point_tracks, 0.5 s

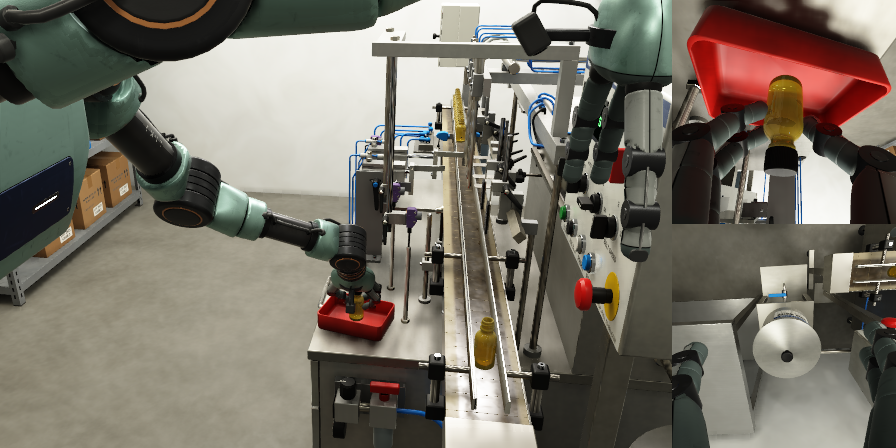R 205 -21 464, 0 92 40, 15 -39 91, 126, tips 0 -75 146, 12 74 147, -12 74 147. L 45 166 1352, 9 52 85, -99 -5 14, 25, tips 0 22 145, 12 -21 147, -12 -19 146. Camera 759, 0 -92 -40
0: (638.9, 29.1, 0.417)
1: (635.7, 235.3, 0.398)
2: (586.6, 165.5, 0.530)
3: (0.000, -0.075, 0.146)
4: (0.012, 0.074, 0.147)
5: (-0.012, 0.074, 0.147)
10: (351.5, 274.3, 1.251)
11: (345.1, 298.2, 1.356)
12: (365.7, 299.7, 1.349)
13: (0.000, 0.022, 0.145)
14: (0.012, -0.021, 0.147)
15: (-0.012, -0.019, 0.146)

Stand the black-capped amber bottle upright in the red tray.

0: (638.6, 29.0, 0.416)
1: (635.3, 235.2, 0.398)
2: (586.3, 165.6, 0.530)
10: (351.2, 281.6, 1.256)
11: (348.3, 305.0, 1.360)
12: (362.1, 306.0, 1.356)
13: (0.000, 0.008, 0.140)
14: (0.012, -0.009, 0.143)
15: (-0.012, -0.011, 0.143)
